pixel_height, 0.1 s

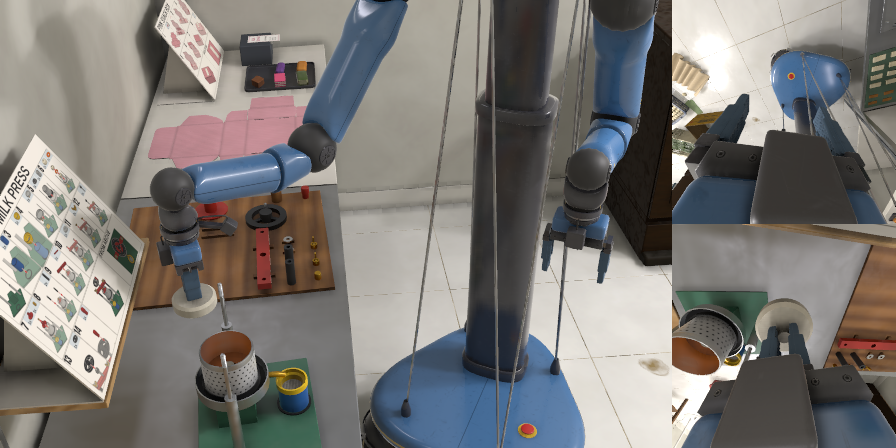R -320 930 1158, 0 100 0, -34 0 94, 17. L 411 961 1214, 0 100 0, -90 0 43, 94. Base. Camera 1115, -3 57 82, 100 5 0

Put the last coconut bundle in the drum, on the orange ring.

R182292214499500500483 L573267154 B500500500
